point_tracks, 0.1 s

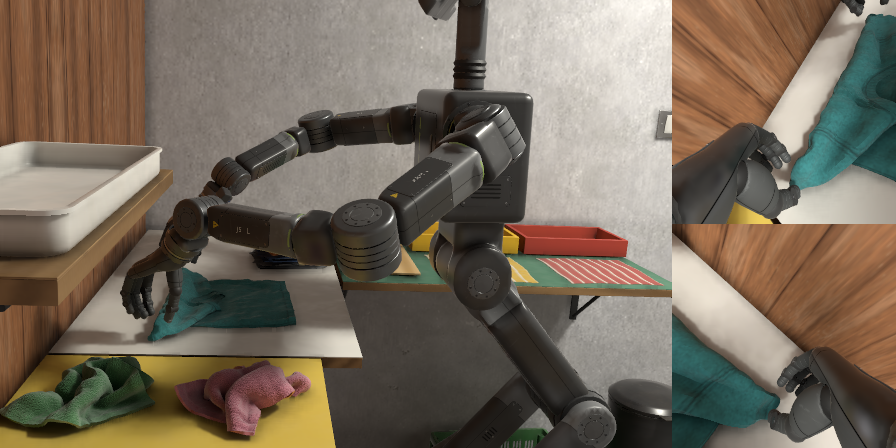R -359 79 1649, -7 98 20, -98 -2 -21, 31, tips 15 24 124, 21 70 125, 4 70 125, -13 70 122, -28 72 110. L -322 160 1268, -7 97 21, 88 16 -46, 30, tips 15 -24 124, 21 -69 125, 4 -70 125, -12 -70 121, -28 -71 109. Base. Camera 1283, 5 -98 -20
0: (183.6, 206.7, 1.625)
1: (193.4, 257.0, 1.654)
2: (171.3, 256.6, 1.644)
3: (0.015, 0.024, 0.124)
4: (0.021, 0.070, 0.125)
5: (0.004, 0.070, 0.125)
6: (-0.013, 0.070, 0.122)
7: (-0.028, 0.072, 0.110)
10: (158.0, 247.1, 1.243)
11: (167.8, 314.4, 1.257)
12: (146.6, 308.3, 1.280)
13: (0.015, -0.024, 0.124)
14: (0.021, -0.069, 0.125)
15: (0.004, -0.070, 0.125)
16: (-0.012, -0.070, 0.121)
17: (-0.028, -0.071, 0.109)
base: (0.000, 0.000, 0.000)

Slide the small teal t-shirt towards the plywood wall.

0: (187.2, 198.4, 1.620)
1: (195.7, 249.1, 1.650)
2: (173.5, 248.3, 1.638)
5: (0.004, 0.071, 0.125)
6: (-0.013, 0.069, 0.122)
10: (162.2, 236.0, 1.240)
11: (170.9, 303.4, 1.256)
12: (149.6, 297.1, 1.278)
14: (0.021, -0.070, 0.125)
15: (0.004, -0.069, 0.125)
17: (-0.028, -0.072, 0.109)
base: (0.000, 0.000, 0.001)
